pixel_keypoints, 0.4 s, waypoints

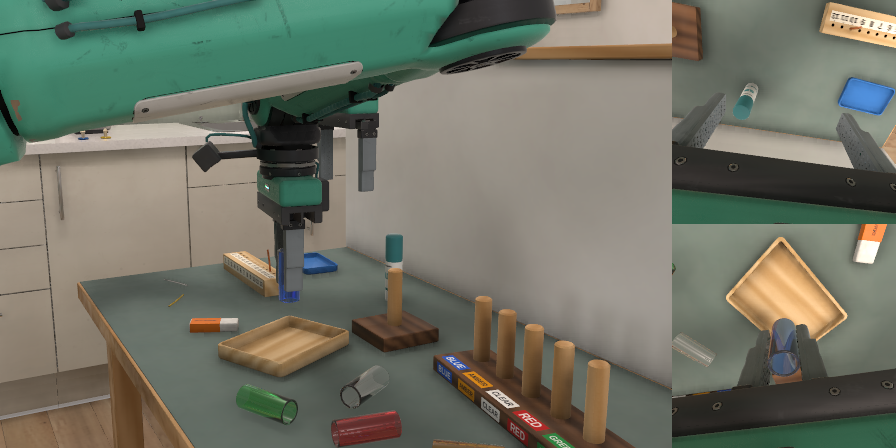R -54 61 883, 0 98 21, -33 -19 92, 24. L 13 -68 1088, 0 98 21, -47 -18 87, 110. Camera 338, 0 -98 -21

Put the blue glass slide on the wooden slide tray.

R441469511447621524442614499 L508302500488420500531439500
